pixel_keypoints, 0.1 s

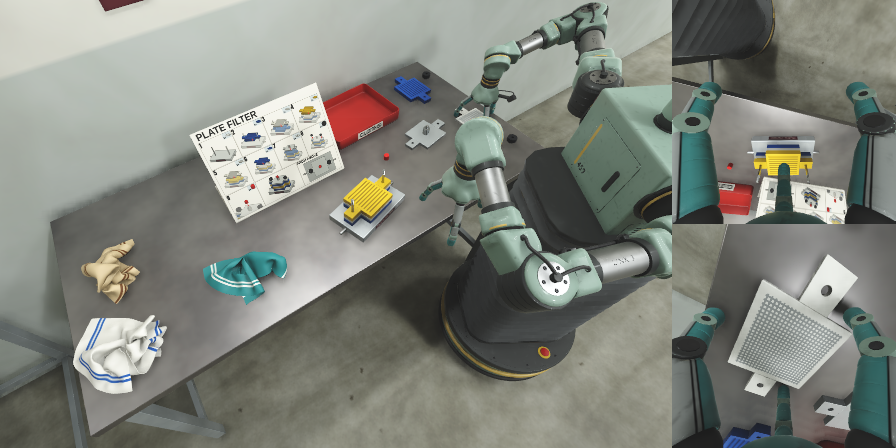R 544 -406 1341, 5 57 82, -84 47 -28, 142, tips 0 -79 146, 69 40 147, -69 39 147. L 286 -27 857, 5 57 82, -20 81 -55, 142, tips 0 82 147, 71 -41 147, -71 -41 147. Base. Camera 913, -5 -57 -82

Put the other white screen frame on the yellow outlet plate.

R648302502653332501624354503t500500500i500500500m500500500 L626433500 B500500500
